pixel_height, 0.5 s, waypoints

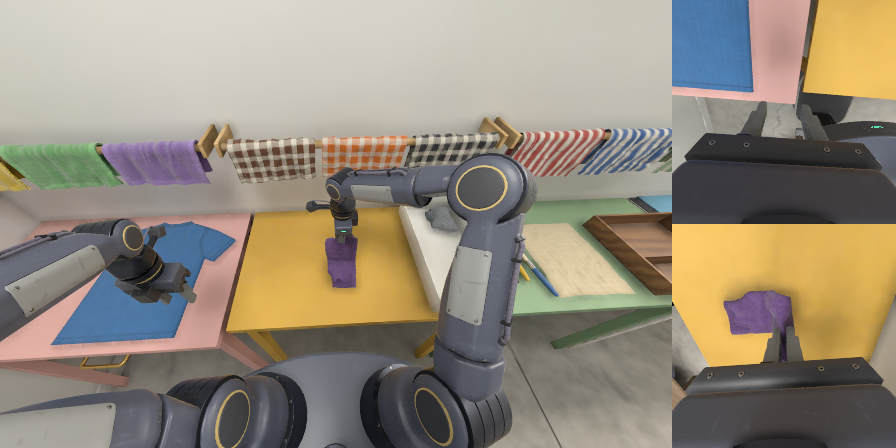R 18 576 444, 0 100 3, -6 -3 100, 7. L -375 519 220, 0 100 -1, 100 0 5, 48. Base. Head -3 49. Camera 691, 0 75 66, 100 0 0

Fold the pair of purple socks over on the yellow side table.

R341244114519500501499 L178297172 B500500500 E499500
